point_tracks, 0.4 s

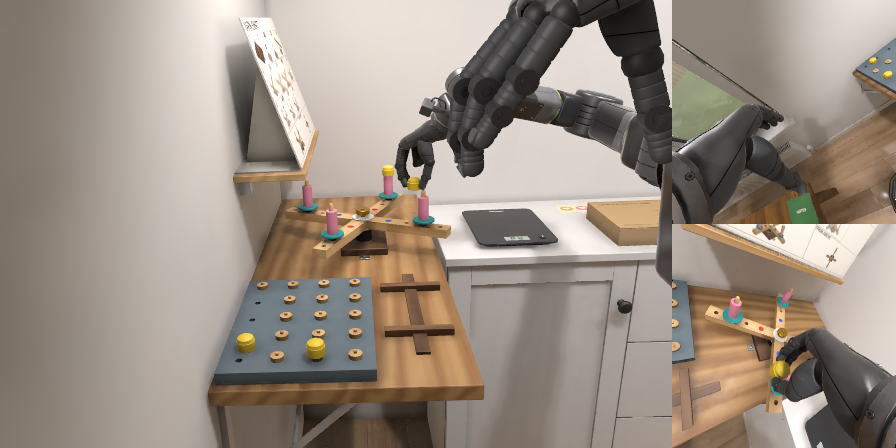R 169 -90 1213, 0 96 29, -70 -21 68, 22, tips 16 27 124, 24 65 125, 6 64 126, -10 43 56, -22 42 51. L 142 -48 351, 5 94 34, 100 -2 -10, 96, tips 15 12 123, 21 -106 124, 4 -106 125, -13 -107 122, -28 -104 102. Base. Camera 526, -5 -94 -34
0: (416.2, 124.5, 1.178)
1: (421.8, 182.5, 1.199)
2: (405.9, 179.3, 1.228)
3: (0.016, 0.027, 0.124)
4: (0.024, 0.065, 0.125)
5: (0.006, 0.064, 0.126)
6: (-0.010, 0.043, 0.056)
7: (-0.022, 0.042, 0.051)
10: (582.0, -69.1, 0.310)
11: (661.2, 143.3, 0.346)
12: (468.1, 149.3, 0.357)
13: (0.015, 0.012, 0.123)
14: (0.021, -0.106, 0.124)
15: (0.004, -0.106, 0.125)
16: (-0.013, -0.107, 0.122)
17: (-0.028, -0.104, 0.102)
base: (0.000, 0.000, 0.000)

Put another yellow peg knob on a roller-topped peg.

0: (425.9, 121.1, 1.219)
1: (428.5, 176.7, 1.245)
2: (418.3, 174.8, 1.264)
3: (0.017, 0.045, 0.119)
4: (0.022, 0.056, 0.123)
5: (0.006, 0.056, 0.122)
10: (582.6, -69.5, 0.311)
11: (661.8, 142.8, 0.346)
12: (468.7, 148.9, 0.357)
